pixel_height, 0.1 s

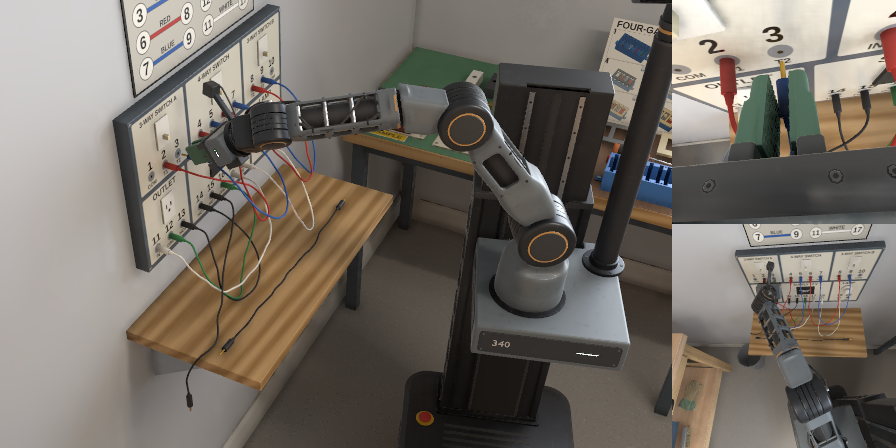R -238 873 1331, -77 54 36, 42 1 91, 11. Base. Camera 1213, 2 62 79, 100 -3 0

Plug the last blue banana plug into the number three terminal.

R195150340500501501489 B500500500
